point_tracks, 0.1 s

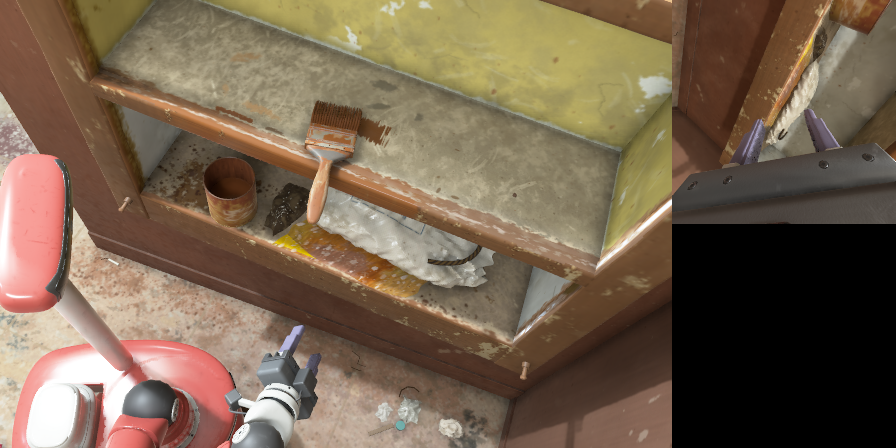R -53 218 1016, 27 -50 82, -43 -83 -36, 56. Camera 1095, 8 -48 -87
0: (281.6, 395.8, 0.917)
1: (314.6, 361.2, 1.029)
2: (295.5, 329.1, 1.002)

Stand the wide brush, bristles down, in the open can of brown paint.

0: (275.2, 372.7, 0.923)
1: (313.7, 347.0, 1.033)
2: (292.1, 313.2, 1.017)
